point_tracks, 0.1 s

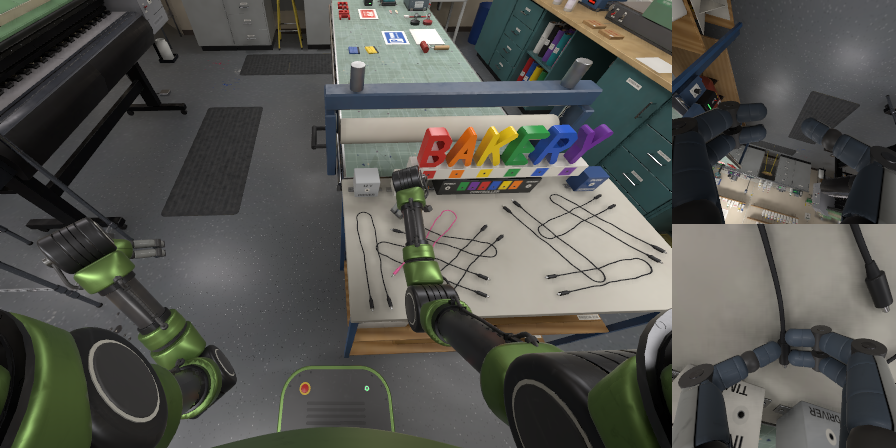R 246 -43 936, -6 51 86, -78 51 -36, 5, tips 0 -11 128, 12 10 130, -12 11 131. L -482 73 663, 11 10 99, -98 20 9, 31, tips 0 25 130, 12 -24 131, -12 -24 131. Base. Head 0 55. Camera 750, 0 -57 -82
0: (412.2, 191.0, 0.833)
1: (404.2, 209.6, 0.940)
2: (399.6, 212.9, 0.932)
3: (0.000, -0.011, 0.128)
4: (0.012, 0.010, 0.130)
5: (-0.012, 0.011, 0.131)
10: (103.3, 251.5, 0.544)
11: (140.9, 252.9, 0.665)
12: (158.9, 249.3, 0.661)
13: (0.000, 0.025, 0.130)
14: (0.012, -0.024, 0.131)
15: (-0.012, -0.024, 0.131)
base: (0.000, 0.000, 0.000)
head: (-0.001, 0.960)

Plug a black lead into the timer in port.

0: (413.9, 187.2, 0.819)
1: (405.0, 206.9, 0.925)
2: (401.1, 209.5, 0.918)
3: (0.000, -0.009, 0.127)
4: (0.012, 0.007, 0.129)
5: (-0.012, 0.008, 0.129)
10: (103.2, 251.5, 0.544)
11: (140.8, 252.9, 0.665)
12: (158.9, 249.3, 0.661)
13: (0.000, 0.025, 0.129)
14: (0.012, -0.024, 0.130)
15: (-0.012, -0.024, 0.130)
